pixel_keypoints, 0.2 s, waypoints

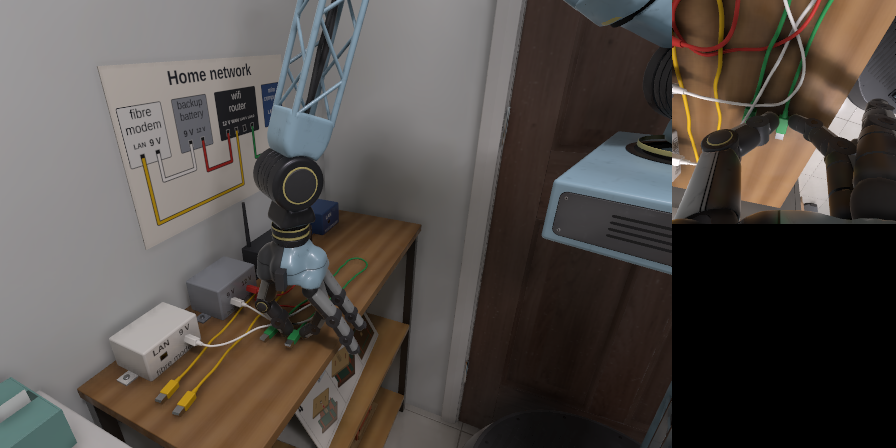R -71 182 687, 0 90 43, 98 9 -18, 10, tips 0 -18 176, 30 109 170, 0 15 177, -30 107 170. Camera 483, -2 -90 -43

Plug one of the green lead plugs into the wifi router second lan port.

R462562487460648487471650489t500508497i500499501m500490496r500492504
